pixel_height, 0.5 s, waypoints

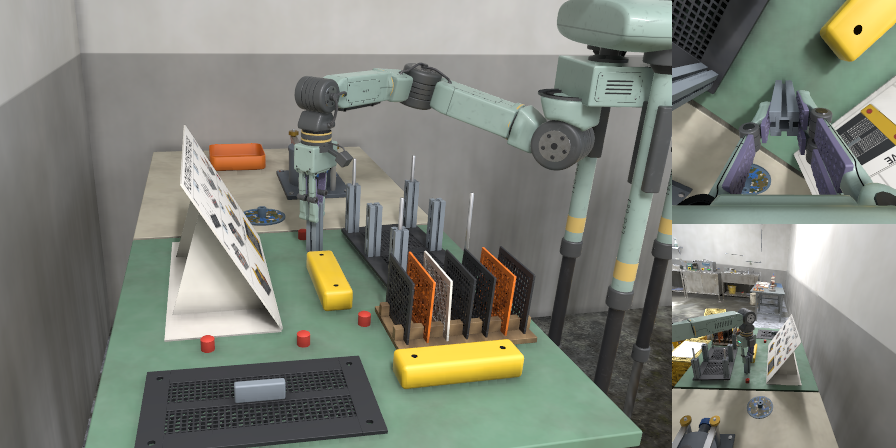R -34 454 1284, -1 100 0, -58 0 -82, 25. Base. Camera 549, 1 35 94, 100 -2 0

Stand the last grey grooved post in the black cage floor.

R349145245500518499490
